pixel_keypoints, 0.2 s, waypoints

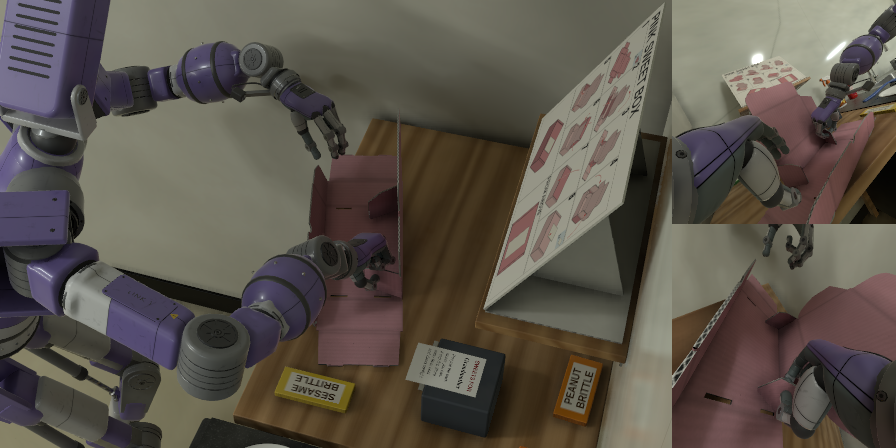R 80 96 1864, 46 62 64, 38 -79 49, 0, tips 15 37 105, 19 50 109, 7 46 61, -10 43 56. L -18 -138 1979, 38 89 26, -60 2 80, 52, tips 15 -14 125, 24 -80 125, 6 -81 125, -10 -40 66. Base. Camera 2304, -4 -68 -73

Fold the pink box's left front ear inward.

R513525504540594503545577505t506523484i505479481m500499501r500499501 L452318508464406509488401507t500500500i500501500m500500500r500499500 B500500500
